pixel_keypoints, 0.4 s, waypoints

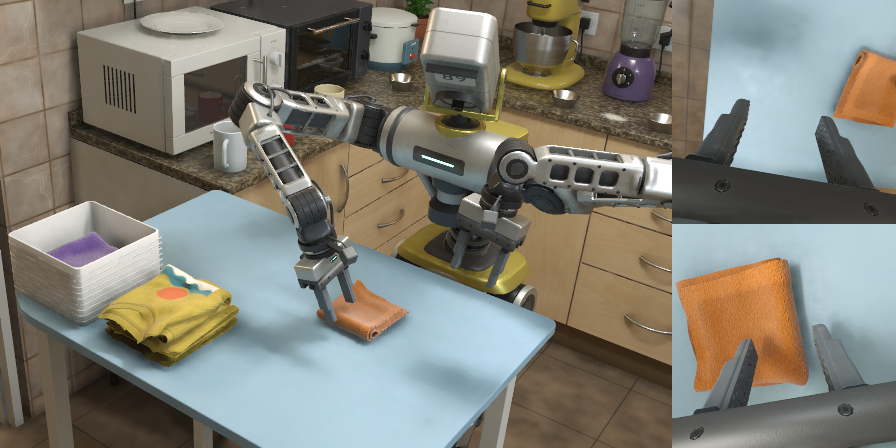R 7 150 1583, 28 85 44, -58 52 -63, 50. L 236 79 1465, -24 86 44, -80 -44 42, 60. Base. Camera 906, 6 -89 -46

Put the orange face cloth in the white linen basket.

R489556507519620507497653507 L659477500 B500500500
